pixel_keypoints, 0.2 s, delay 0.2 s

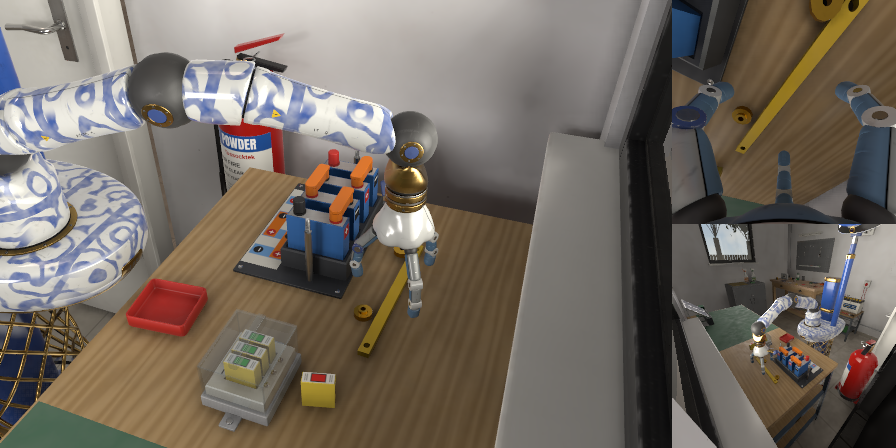R 102 86 947, 1 79 61, 95 18 -25, 123, tips 0 -69 147, 60 35 147, -60 35 147. Base. Camera 692, 0 -80 -61

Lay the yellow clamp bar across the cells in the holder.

R567492502528570499598593505t500509500i486491500m515491500 B500500500
